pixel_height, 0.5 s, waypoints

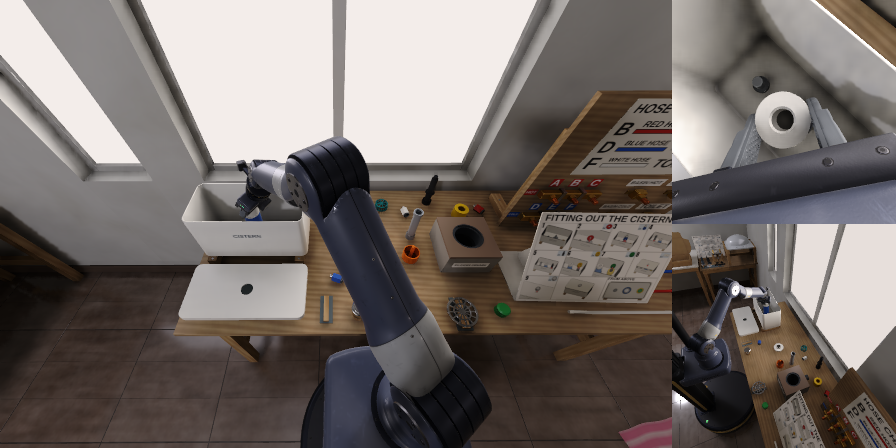R -279 610 564, -45 85 26, 50 0 87, 50. Base. Camera 802, 0 77 63, 100 0 0

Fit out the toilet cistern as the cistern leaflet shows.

R248206196499500498514 B500500500
